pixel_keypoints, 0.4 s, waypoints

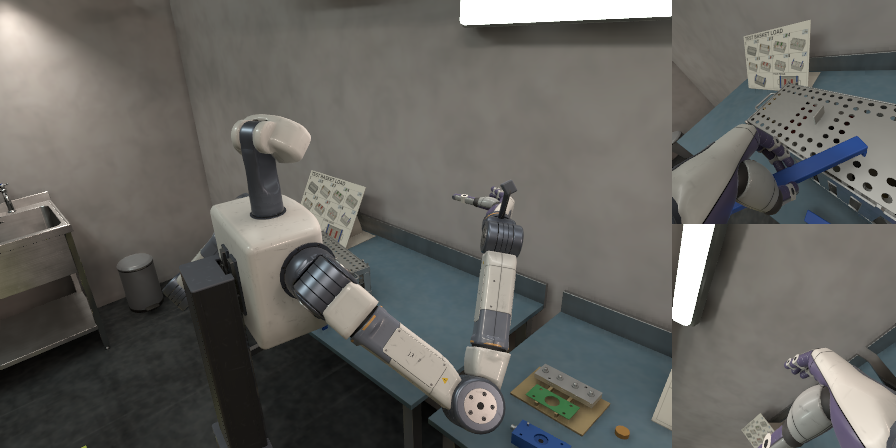R 341 -71 1163, -45 -38 81, 89 -13 43, 96, tips 15 -12 123, 21 106 124, 4 106 125, -13 107 122, -28 104 102. L -184 116 1777, 39 85 36, -5 42 -91, 18, tips 15 -30 124, 23 -63 126, 6 -63 125, -10 -43 56, -22 -42 51. Base. Camera 1013, -9 -91 -41

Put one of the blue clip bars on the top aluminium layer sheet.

R675482500620459500656451500 L482506471495548485492543477t501490497i499506498m500504498r500500500l500500500 B500500500
